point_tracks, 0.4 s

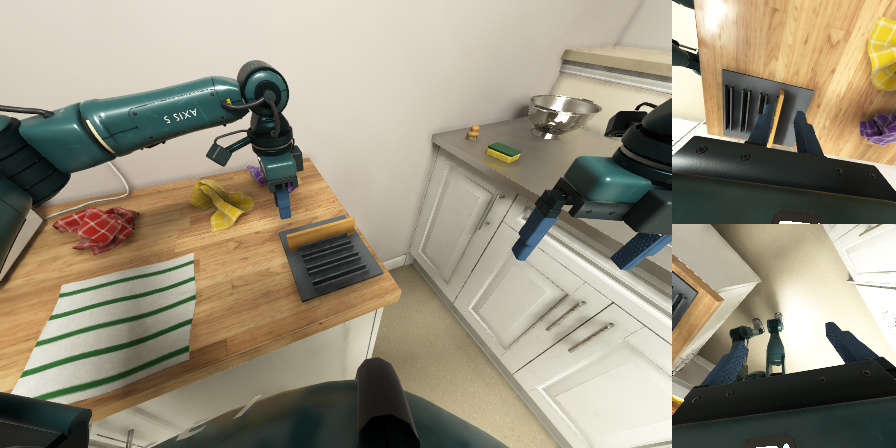R 300 37 315, 1 74 67, 99 8 -10, 110. L -104 -35 488, -1 74 67, -38 -62 68, 30. Base. Head 8 42. Camera 587, 0 -74 -67
0: (653.4, 168.1, 0.234)
1: (517.4, 247.6, 0.321)
2: (629.5, 257.6, 0.308)
10: (271.9, 147.5, 0.408)
11: (278.8, 198.2, 0.505)
12: (284.8, 213.0, 0.471)
base: (0.000, 0.000, 0.000)
head: (0.141, 0.735)

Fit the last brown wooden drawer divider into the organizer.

0: (653.4, 168.1, 0.234)
1: (517.4, 247.6, 0.321)
2: (629.4, 257.6, 0.308)
10: (311.0, 158.1, 0.443)
11: (310.5, 203.5, 0.541)
12: (318.3, 217.6, 0.507)
head: (0.144, 0.733)
